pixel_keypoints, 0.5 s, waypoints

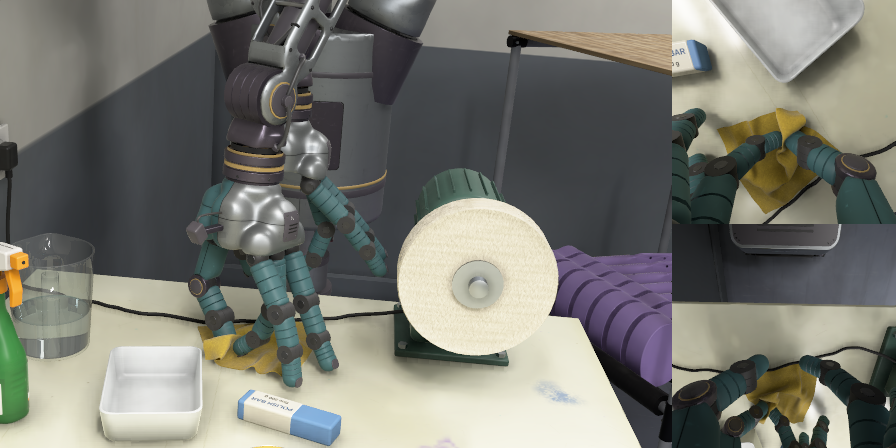R -96 60 1410, -7 96 27, 100 8 -1, 45, tips 0 -38 232, 37 164 206, 0 35 234, -37 164 207. L -143 161 1272, -12 96 25, -84 -23 48, 0, tips 0 16 232, 37 -125 232, 0 -11 235, -37 -135 229. Camera 1406, 8 -94 -33

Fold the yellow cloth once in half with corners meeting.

R443446500418552500460557500t500500500i500500500m500500500r500500500 L405552497397663505408670505t500478490i500500500m500534482r500493495
